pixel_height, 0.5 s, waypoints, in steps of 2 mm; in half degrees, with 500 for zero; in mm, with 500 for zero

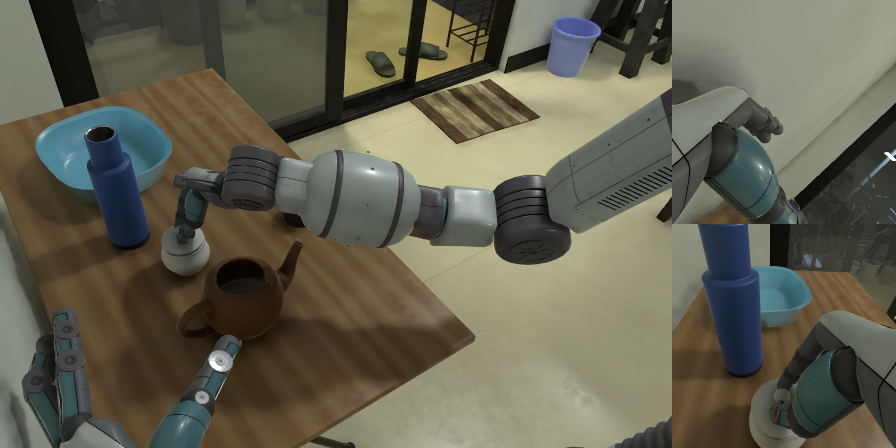R -252 749 762, -44 89 -12, -25 0 97, 5, tips 21 40 153, 24 75 155, 9 56 79. L -154 444 304, -5 -1 100, 96 26 5, 119, tips 21 13 152, 30 -130 154, 6 -130 154. Camera 1549, 2 69 72, 100 -4 0

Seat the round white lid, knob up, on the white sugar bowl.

R183229397500500500495t501506498i500494498m500500500 L146341552
